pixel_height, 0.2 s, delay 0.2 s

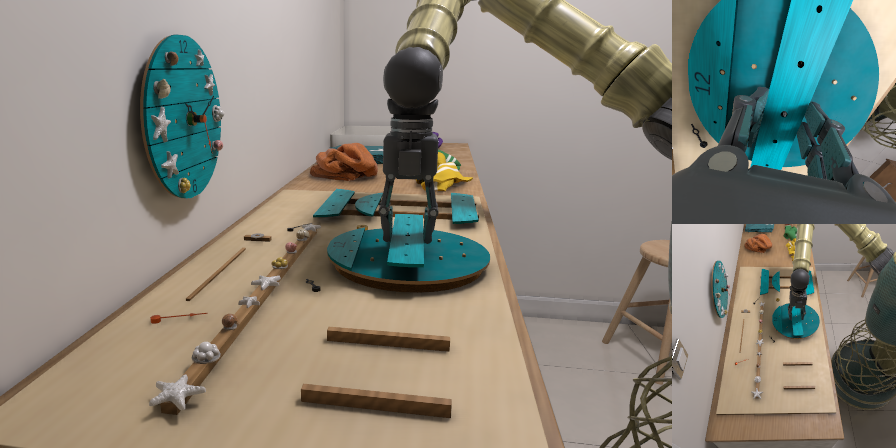R 113 245 814, 0 100 0, 99 0 -15, 49. Base. Camera 317, 0 28 96, 100 1 0

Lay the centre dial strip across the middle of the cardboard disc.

R407238053500500500494
